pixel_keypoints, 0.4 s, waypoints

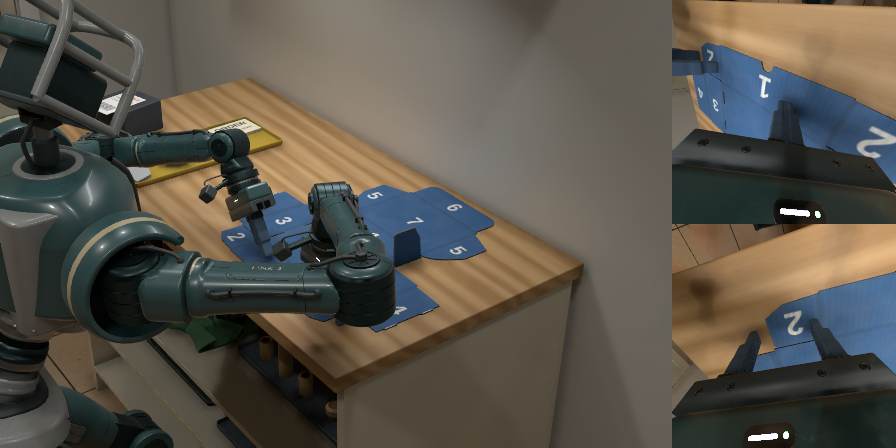R -13 141 1670, -2 85 53, -56 -45 70, 69. L -130 50 1824, 34 94 -1, -45 17 88, 0. Base. Camera 964, 0 -87 -50

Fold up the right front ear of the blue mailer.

R490531506503639505474597507 L410455501427546503432544501 B500500500
